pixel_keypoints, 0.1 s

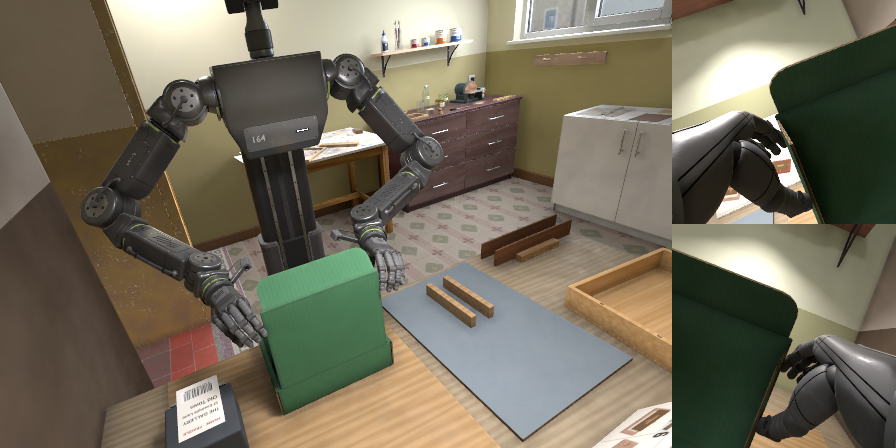R -135 194 632, 68 72 -10, 15 -27 -95, 54, tips 12 5 104, 17 71 105, 3 71 105, -11 72 103, -22 71 93. L 83 128 705, -3 94 -34, -29 31 90, 54, tips 13 -5 105, 17 -72 105, 3 -71 105, -11 -72 102, -23 -74 92. Base. Camera 1442, -13 -89 -43

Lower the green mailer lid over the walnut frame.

R381586477424657497430658510t502502500i500500500m500500500r500500500l499503499 L542508479533596497542594498t501499500i500500500m500500500r500502500l500502500 B500500500
